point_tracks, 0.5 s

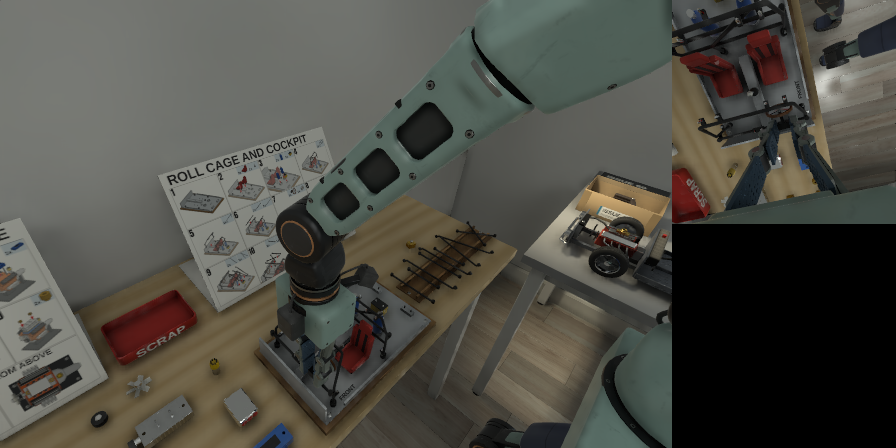R -35 227 555, -4 81 59, 70 45 -56, 19. Base. Camera 596, 4 -81 -59
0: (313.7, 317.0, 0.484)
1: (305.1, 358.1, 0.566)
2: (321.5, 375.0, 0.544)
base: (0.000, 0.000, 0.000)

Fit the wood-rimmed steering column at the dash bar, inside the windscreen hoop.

0: (313.5, 316.7, 0.484)
1: (302.1, 354.9, 0.570)
2: (324.8, 378.2, 0.539)
